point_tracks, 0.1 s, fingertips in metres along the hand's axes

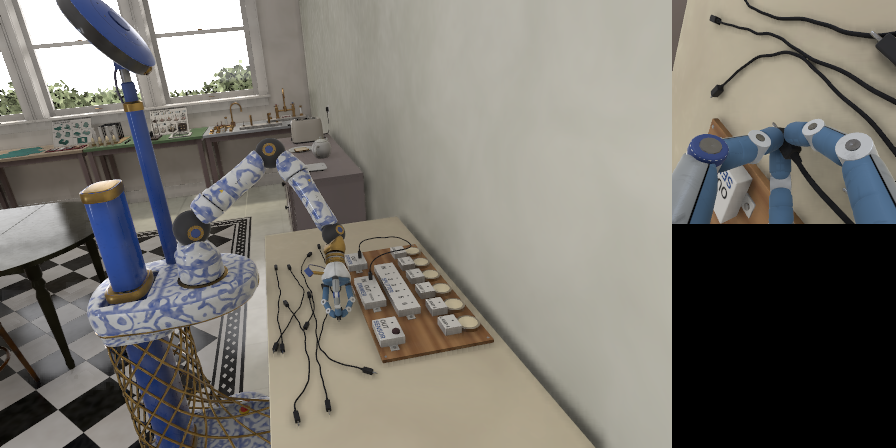R 7 255 1237, 6 89 -45, 8 44 89, 6, tips 0 -9 144, 11 3 145, -12 3 145. Base. Camera 750, -9 -92 -38
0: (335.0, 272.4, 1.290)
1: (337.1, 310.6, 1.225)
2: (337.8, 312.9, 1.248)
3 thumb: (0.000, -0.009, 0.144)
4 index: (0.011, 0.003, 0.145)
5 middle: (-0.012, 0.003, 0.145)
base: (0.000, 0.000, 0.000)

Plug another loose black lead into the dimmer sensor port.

0: (334.8, 270.9, 1.289)
1: (336.8, 309.3, 1.226)
2: (337.4, 311.1, 1.244)
3 thumb: (0.000, -0.005, 0.142)
4 index: (-0.002, -0.001, 0.139)
5 middle: (0.002, -0.001, 0.138)
